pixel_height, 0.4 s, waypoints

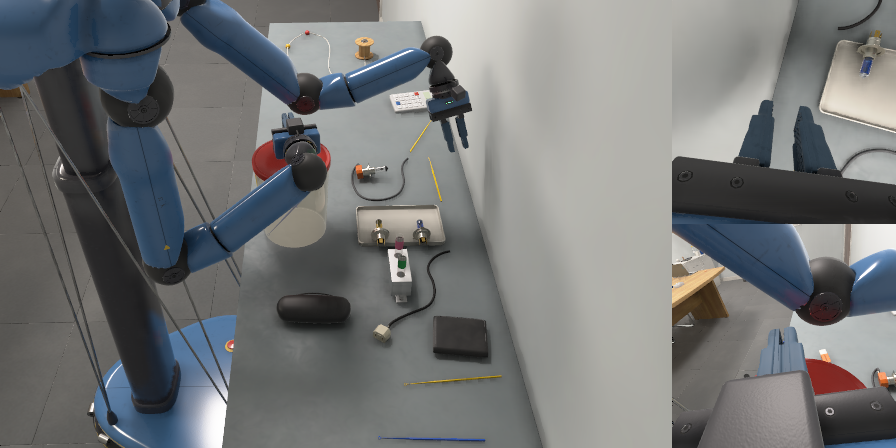R -108 798 1262, -23 9 97, 97 0 23, 3. L 289 910 1331, 27 88 -40, -96 24 -12, 23. Base. Camera 1096, 0 66 75, 100 0 0

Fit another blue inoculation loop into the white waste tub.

R289146237497500499497 L457144186500500500501 B500500500
